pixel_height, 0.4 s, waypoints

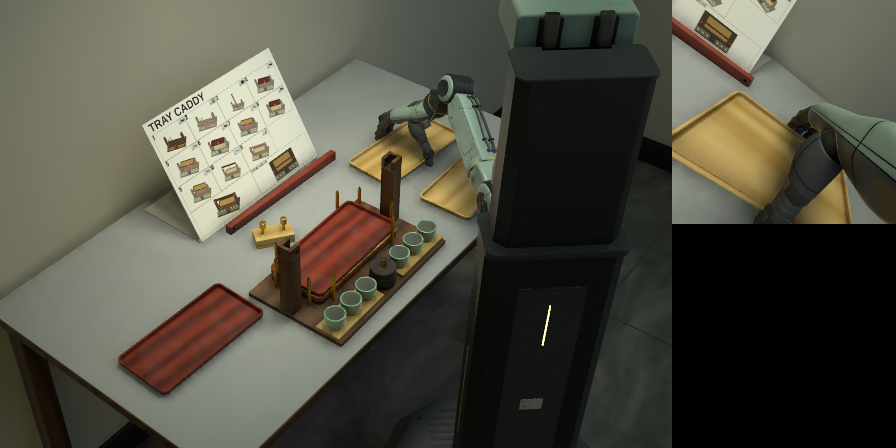R 171 1512 2053, -2 100 2, -74 -3 67, 115, tips 19 -24 141, 27 135 143, 5 135 144, -17 134 142. Base. Camera 1524, 0 65 76, 100 0 0

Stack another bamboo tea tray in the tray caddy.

R403147017499499500500t500519505i500485506m500492503r501496501 B500500500
